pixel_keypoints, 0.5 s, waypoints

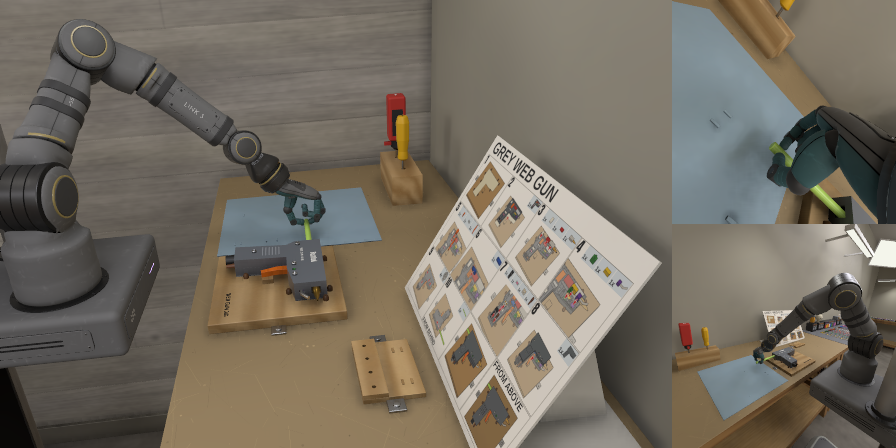R -58 3 1210, 10 90 42, 99 -14 7, 2, tips 15 28 91, 15 47 92, 5 38 53. Base. Camera 535, -6 -91 -42

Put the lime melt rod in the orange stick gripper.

R465429470469513472476512471t500505498i501495498m500500500 B500500500
